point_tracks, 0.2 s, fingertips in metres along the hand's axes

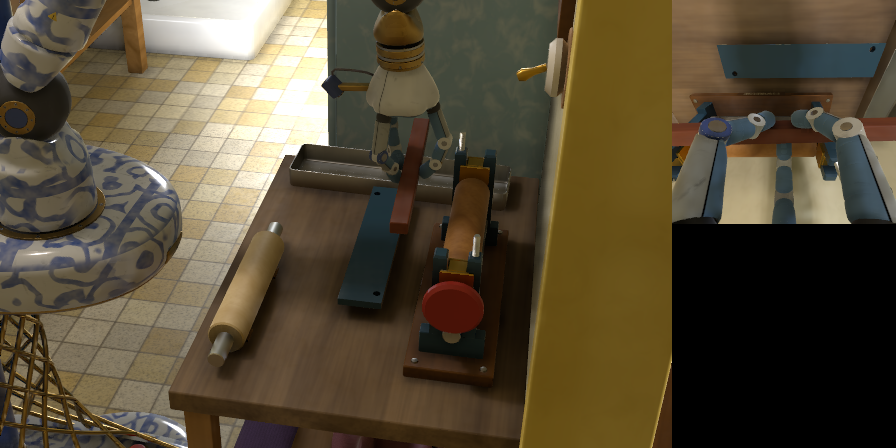R 92 -75 1338, 8 84 53, 66 -44 60, 25, tips 0 -19 145, 17 8 144, -21 12 146. Base. Camera 840, 0 -84 -55
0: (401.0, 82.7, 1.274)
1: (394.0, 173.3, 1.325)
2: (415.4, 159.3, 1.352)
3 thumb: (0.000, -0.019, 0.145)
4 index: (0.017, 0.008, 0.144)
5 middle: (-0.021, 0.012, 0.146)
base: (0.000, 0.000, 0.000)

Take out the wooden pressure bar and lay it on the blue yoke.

0: (385.4, 107.7, 1.316)
1: (380.3, 192.1, 1.371)
2: (394.5, 183.0, 1.390)
3 thumb: (0.000, -0.017, 0.144)
4 index: (0.012, 0.008, 0.143)
5 middle: (-0.012, 0.007, 0.142)
